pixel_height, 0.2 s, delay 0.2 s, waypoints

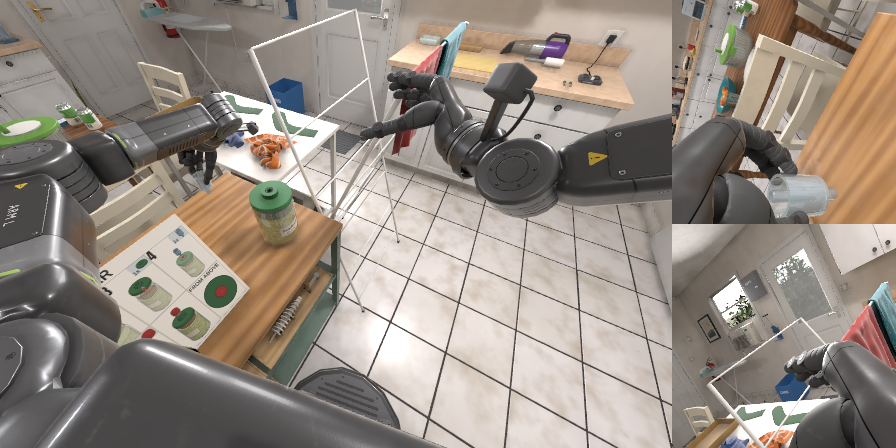R 73 172 382, -82 27 51, 42 -33 85, 96, tips 15 -12 123, 21 106 124, 4 106 125, -13 107 122, -28 104 102. L -382 442 539, -28 90 -33, 76 0 -65, 30, tips 16 -24 124, 24 -69 125, 6 -70 125, -10 -43 56, -22 -42 51. Base. Camera 702, 0 77 64, 100 0 0

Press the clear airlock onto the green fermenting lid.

R381105530 L232165286500537500486t502476493i498512497m500512496r500501499l501500500 B500500499
